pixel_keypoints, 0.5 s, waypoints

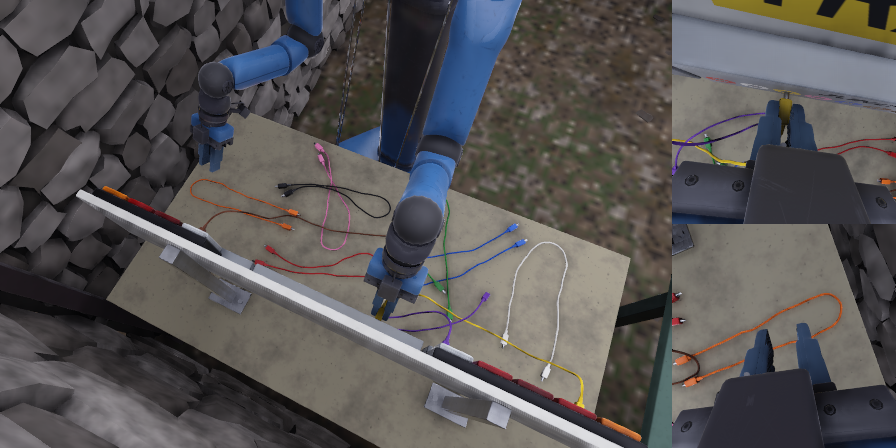R -323 -156 1038, -26 72 64, -81 -53 26, 26. L 87 160 764, -17 74 65, -90 -38 20, 11. Base. Camera 1042, -5 -37 -93

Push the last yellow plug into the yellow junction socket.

R377347500 L558575497535636492546643495 B500500500
